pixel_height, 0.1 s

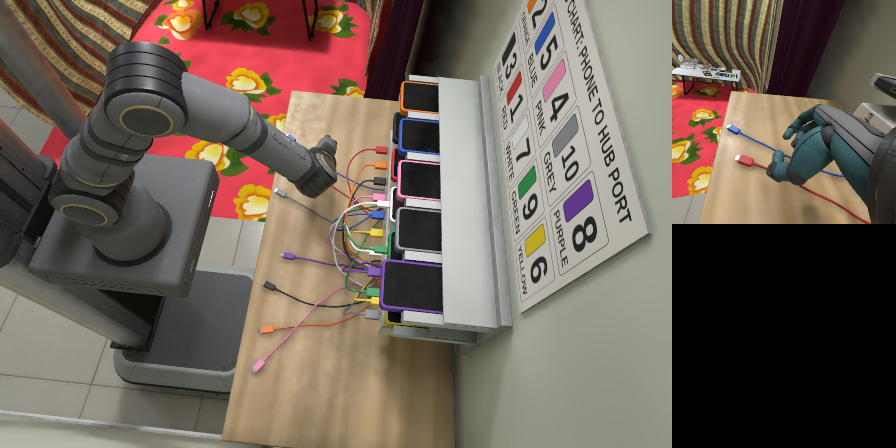R -23 762 571, -37 86 36, 64 -5 77, 11, tips 14 23 90, 14 57 92, 5 37 62. Base. Camera 832, 4 89 46, 100 -4 0

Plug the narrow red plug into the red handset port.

R301161032496490500500t500500500i500500500m501500500 B500500500
